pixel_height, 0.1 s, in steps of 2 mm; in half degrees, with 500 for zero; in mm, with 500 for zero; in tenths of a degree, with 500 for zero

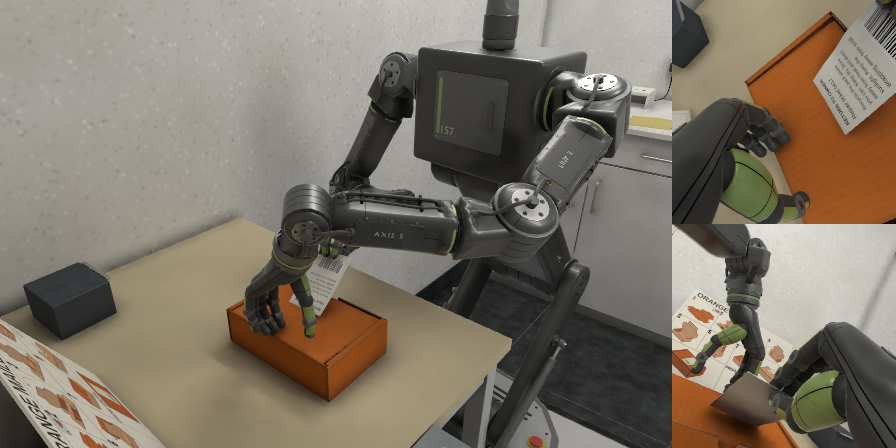R -13 461 813, -54 50 -67, -40 -86 -32, 0, tips 16 38 123, 21 49 125, 4 50 125, -12 47 122, -27 49 110. L -79 510 668, 18 97 -16, 76 -24 -61, 52, tips 15 -13 124, 21 -81 125, 4 -80 125, -13 -81 121, -28 -83 109. Base. Camera 1402, -1 44 90, 100 2 0

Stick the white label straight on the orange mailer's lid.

R333252471500500500500t501509497i500495498m501496498r500500500l500500500 L293329444499500498499t500500500i500501500m500499501r500500500l500501500 B500500500
